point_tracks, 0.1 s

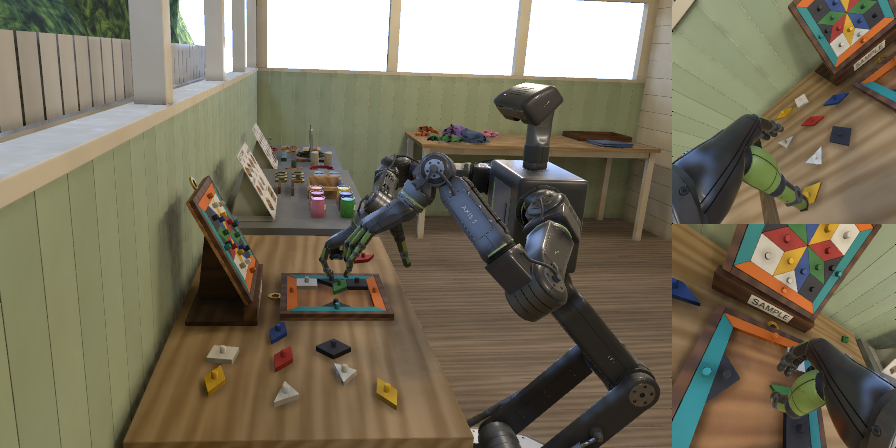R 5 134 1670, -2 96 29, -96 -10 25, 31, tips 15 24 124, 23 70 125, 6 70 125, -10 40 66, -21 39 60. L 87 76 1237, -3 96 27, 100 3 2, 96, tips 15 12 123, 21 -106 124, 4 -106 125, -13 -107 122, -28 -104 102. Base. Camera 666, 3 -96 -27
0: (338.1, 229.9, 1.635)
1: (345.9, 272.3, 1.663)
2: (328.1, 270.0, 1.676)
3: (0.015, 0.024, 0.124)
4: (0.023, 0.070, 0.125)
5: (0.006, 0.070, 0.125)
6: (-0.010, 0.040, 0.066)
7: (-0.021, 0.039, 0.060)
10: (380.3, 203.6, 1.204)
11: (405.4, 260.9, 1.238)
12: (349.1, 259.5, 1.236)
13: (0.015, 0.012, 0.123)
14: (0.021, -0.106, 0.124)
15: (0.004, -0.106, 0.125)
16: (-0.013, -0.107, 0.122)
17: (-0.028, -0.104, 0.102)
base: (0.000, 0.000, 0.000)

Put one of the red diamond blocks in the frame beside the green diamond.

0: (338.1, 230.0, 1.634)
1: (345.9, 272.4, 1.662)
2: (328.1, 270.2, 1.675)
10: (380.3, 203.9, 1.203)
11: (405.5, 261.2, 1.237)
12: (349.1, 259.8, 1.235)
base: (-0.002, 0.023, -0.116)
